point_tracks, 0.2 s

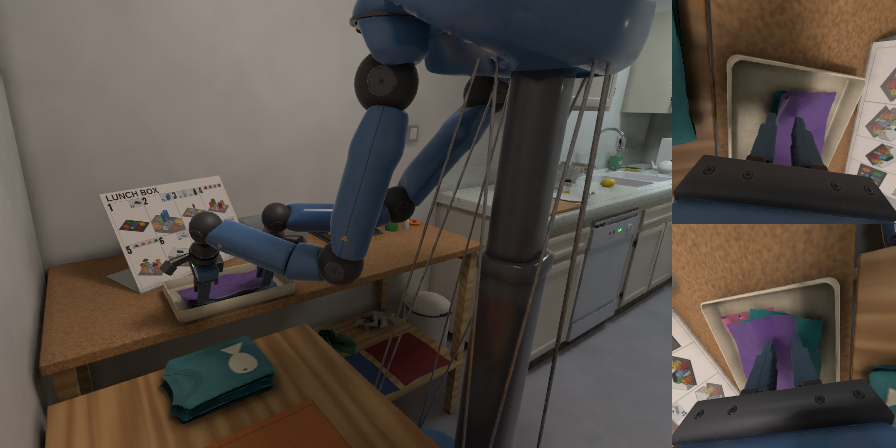R -207 153 1103, -26 76 60, 49 64 -60, 23. L -353 177 1009, -26 76 60, -49 -64 59, 23. Base. Camera 516, 2 -96 -29
0: (269.2, 246.0, 1.031)
1: (259.9, 271.0, 1.116)
2: (265.6, 281.7, 1.090)
10: (202.8, 258.6, 0.937)
11: (198.1, 284.7, 1.022)
12: (202.7, 296.9, 0.996)
base: (0.000, 0.000, 0.000)

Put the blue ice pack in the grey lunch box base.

0: (269.1, 241.1, 1.027)
1: (260.3, 267.6, 1.110)
2: (266.1, 278.0, 1.084)
10: (202.6, 253.3, 0.934)
11: (198.4, 281.3, 1.016)
12: (203.1, 293.0, 0.990)
